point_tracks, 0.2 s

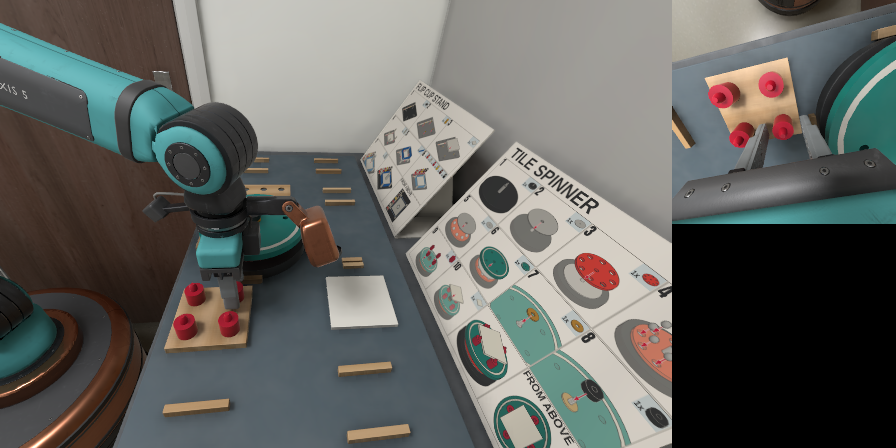R -156 97 478, -8 80 59, -14 -59 79, 44. Base. Camera 422, 7 -80 -59
0: (222.1, 223.1, 0.407)
1: (230.2, 303.0, 0.453)
2: (235.4, 271.2, 0.503)
base: (0.000, 0.000, 0.000)

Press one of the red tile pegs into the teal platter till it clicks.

0: (222.1, 224.2, 0.408)
1: (230.2, 303.9, 0.453)
2: (235.4, 272.1, 0.504)
